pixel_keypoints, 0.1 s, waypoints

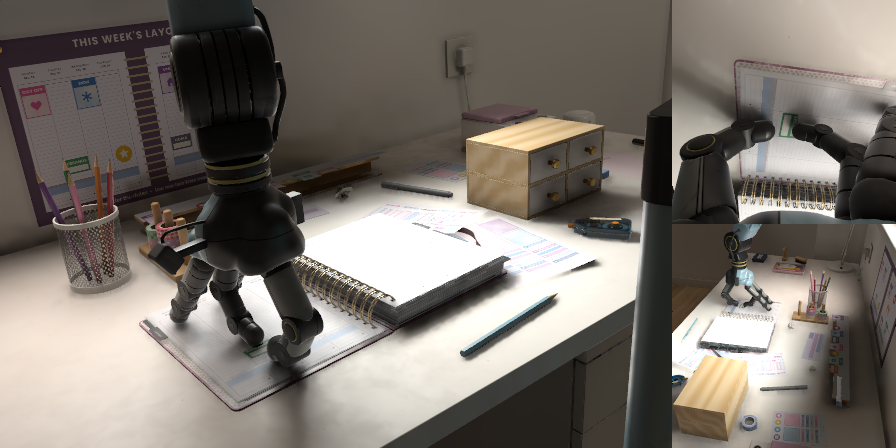R -72 128 675, 10 93 36, -67 -20 72, 20, tips 0 -23 157, 30 125 157, 0 20 159, -30 125 157. Base. Camera 361, -9 -93 -36

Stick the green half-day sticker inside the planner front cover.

R414523498441691501421673496t500504499i500498501m500497499r500497502 B501500500
